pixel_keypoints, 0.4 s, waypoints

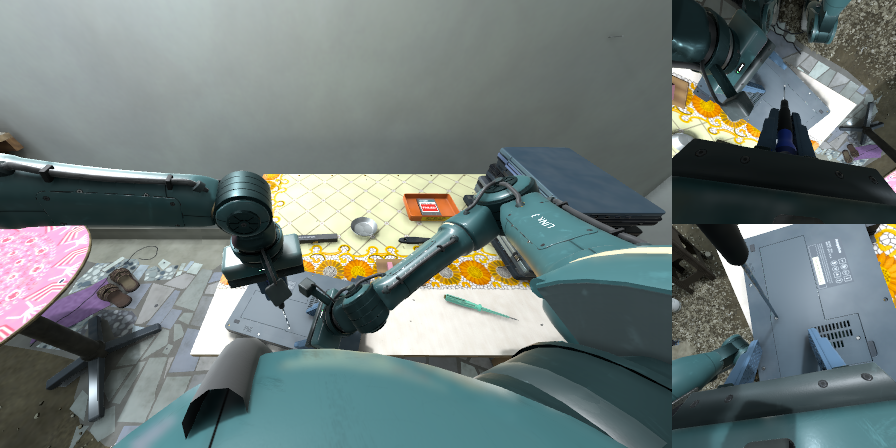R -67 236 518, -56 47 69, 26 -69 68, 66. L -109 123 419, 0 70 71, -96 19 -19, 17. Base. Head -20 45. Camera 572, 0 -71 -71

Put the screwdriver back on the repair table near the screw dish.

R518635463479682465490624469 L421524461433592471444586466 B500500500
